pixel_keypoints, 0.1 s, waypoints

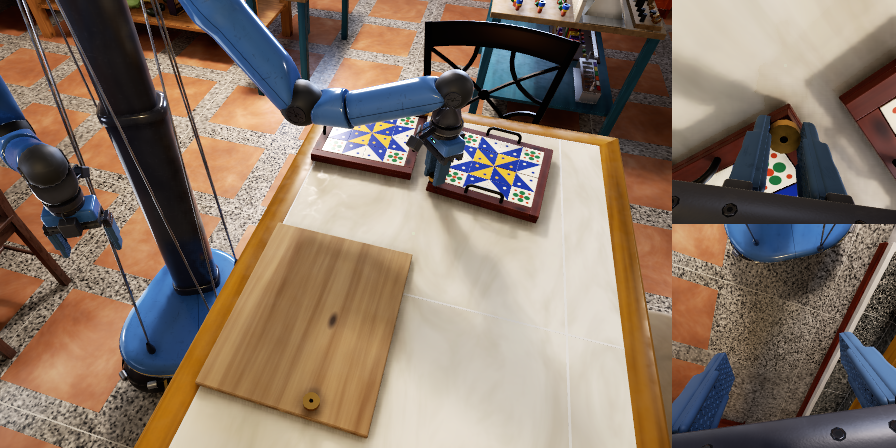R -518 46 992, -1 67 74, 98 -15 14, 94. L 228 -113 1079, -1 67 74, -42 -68 60, 26. Base. Camera 1793, 1 -67 -74

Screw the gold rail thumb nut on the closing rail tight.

R233472500 L606363499595418498600434501 B500500500
